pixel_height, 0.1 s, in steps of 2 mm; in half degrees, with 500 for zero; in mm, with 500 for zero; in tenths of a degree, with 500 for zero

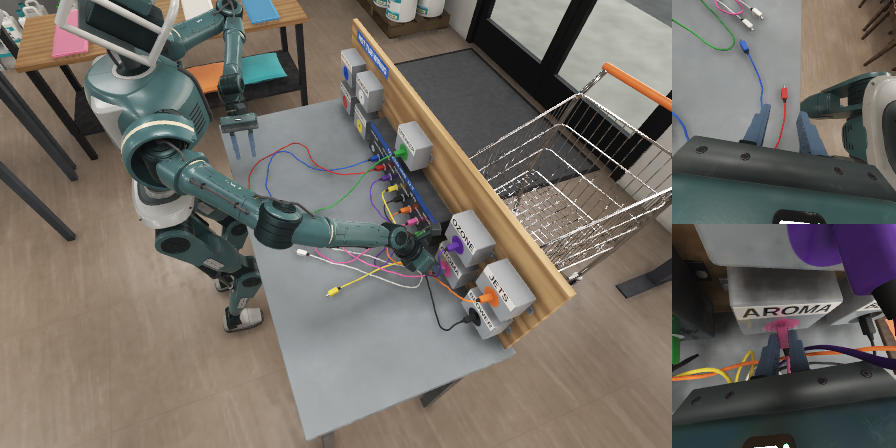R 288 915 496, 70 71 -5, 32 -37 -87, 14. L -281 840 865, 15 76 -63, -98 1 -22, 38. Base. Camera 1824, 0 82 58, 100 -1 0

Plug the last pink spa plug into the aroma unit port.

R439267453500500499486 L246153491500500500500
